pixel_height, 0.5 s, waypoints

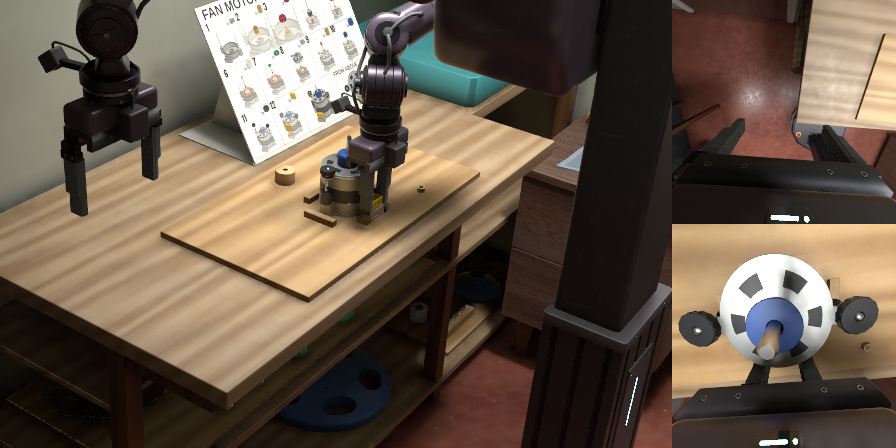R 116 907 1655, 0 100 0, 60 0 80, 35. L -231 659 1200, 0 100 0, 57 0 82, 110. Base. Camera 953, 3 50 86, 100 -6 0

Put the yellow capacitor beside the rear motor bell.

R373198045500500500513 L115185294 B500500500
